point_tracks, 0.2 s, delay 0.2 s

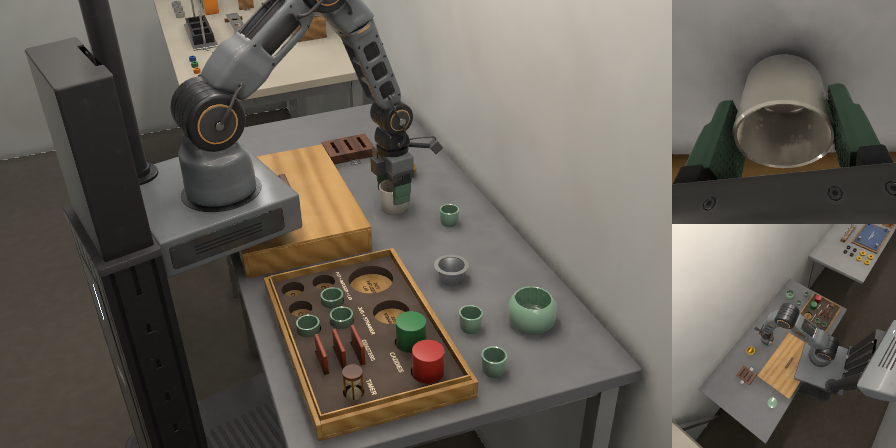R 130 -75 1704, 7 83 55, 42 47 -77, 63. Base. Camera 1725, -7 -83 -55
0: (391.3, 142.2, 1.639)
1: (384.1, 181.9, 1.736)
2: (401.7, 198.1, 1.672)
base: (0.000, 0.000, 0.000)

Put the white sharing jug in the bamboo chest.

0: (391.0, 135.1, 1.627)
1: (384.2, 175.8, 1.723)
2: (400.9, 191.1, 1.662)
